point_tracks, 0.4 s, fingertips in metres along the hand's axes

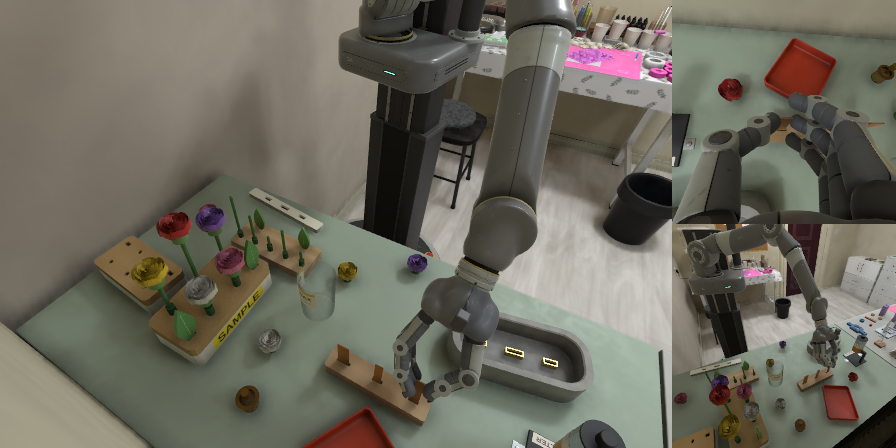R 137 248 573, -39 91 14, -84 -41 35, 11, tips 0 -17 175, 30 14 177, 0 18 178, -30 14 177. Camera 683, 0 -71 -70
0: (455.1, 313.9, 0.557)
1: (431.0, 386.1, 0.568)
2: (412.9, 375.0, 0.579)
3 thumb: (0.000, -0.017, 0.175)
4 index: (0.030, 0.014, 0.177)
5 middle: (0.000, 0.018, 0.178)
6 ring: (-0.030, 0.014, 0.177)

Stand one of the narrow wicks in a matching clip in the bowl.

0: (481.6, 289.5, 0.527)
1: (452.5, 364.5, 0.539)
2: (439.8, 357.3, 0.546)
3 thumb: (0.000, -0.014, 0.174)
4 index: (0.030, 0.014, 0.178)
5 middle: (0.000, 0.012, 0.176)
6 ring: (-0.030, 0.014, 0.178)
